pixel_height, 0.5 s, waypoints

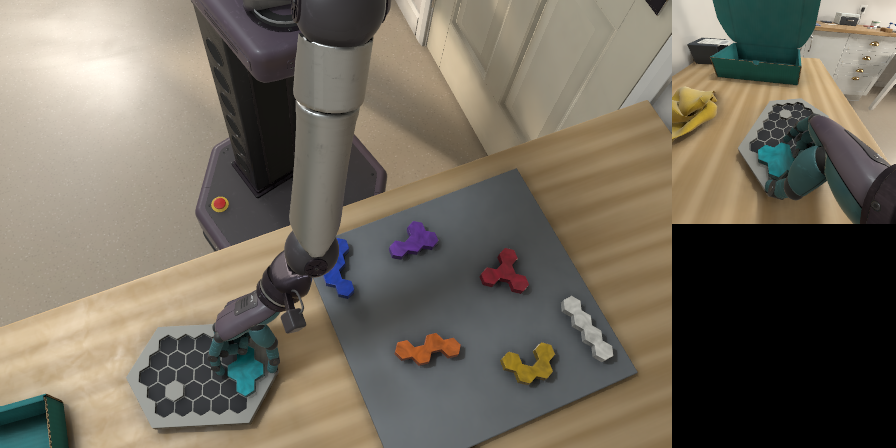R -137 1013 212, 3 85 -52, -100 0 -6, 44, tips 15 5 124, 15 86 126, 6 43 71, -10 40 61, -22 41 55. Base. Camera 1049, 0 91 41, 100 0 0

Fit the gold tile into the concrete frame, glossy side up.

R242344067500500500498t499502500i500500500m500501503r500499504l501498505 B500500500
